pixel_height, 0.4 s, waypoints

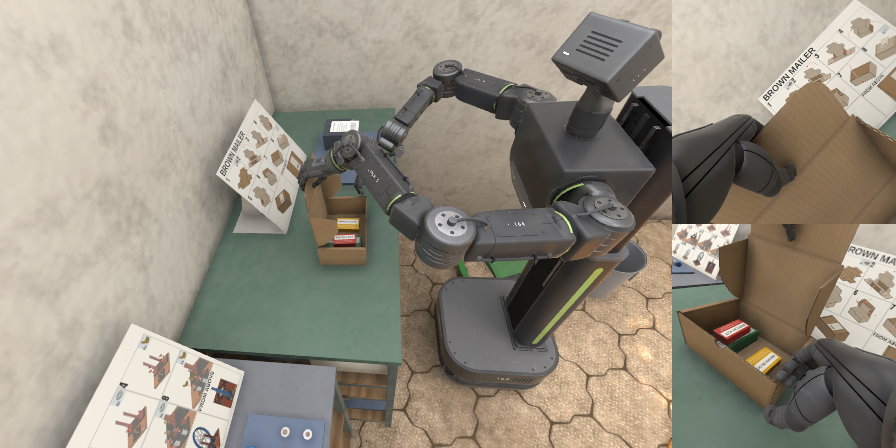R 36 753 792, 4 91 -42, -99 -2 -14, 30, tips 12 18 104, 18 60 105, 3 60 105, -11 61 102, -23 63 92. L -126 610 687, -25 97 6, 94 26 -24, 0, tips 14 -36 102, 17 -48 104, 4 -48 103, -10 -47 102, -23 -49 92. Base. Camera 844, -7 75 66, 100 10 0

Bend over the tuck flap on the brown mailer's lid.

R369193082501500498501t500500500i498502501m500500500r500500500l500500500 L311184233500500500505t499504501i501500500m500497501r500501500l500501500 B500500500
